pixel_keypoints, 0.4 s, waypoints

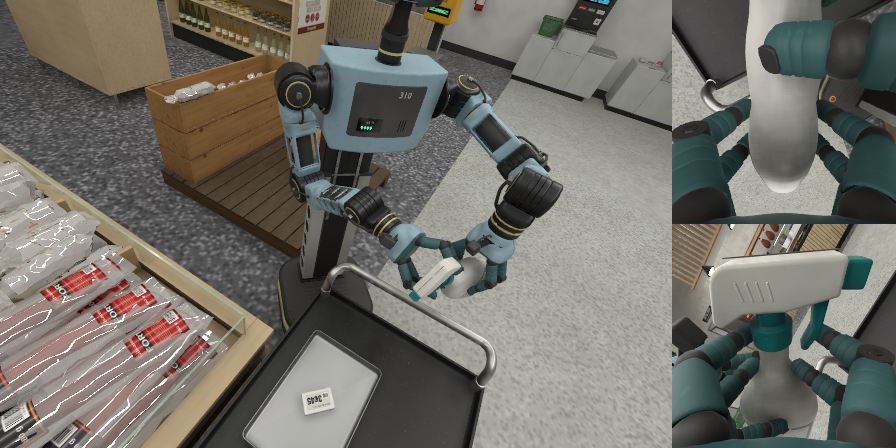R 205 106 609, 66 65 -38, -58 76 30, 44, tips 19 -30 130, 19 30 131, -19 14 127, -19 -32 130. L 276 109 683, -26 74 62, -55 -65 53, 48, tips 19 32 130, 19 -33 131, -19 -33 131, -19 32 131. Camera 815, 16 -71 -69

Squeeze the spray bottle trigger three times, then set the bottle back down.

R559520501620558496590606506t500487500i500511499m500523503r500487500 L661513496620559491639586503t500472491i500541483m500543481r500460483
